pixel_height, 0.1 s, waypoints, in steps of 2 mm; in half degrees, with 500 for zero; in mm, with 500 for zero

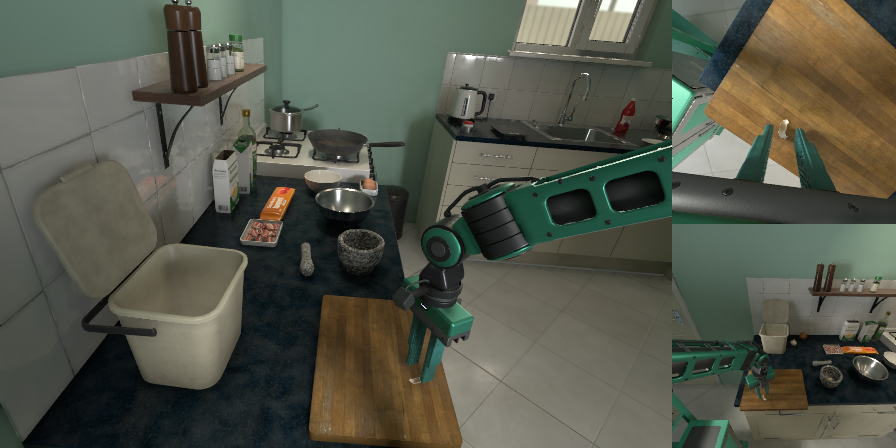R 198 559 511, 0 100 0, -44 0 90, 32. Camera 1448, 3 47 88, 100 -7 0

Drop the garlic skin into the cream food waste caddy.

R418372436500500500496
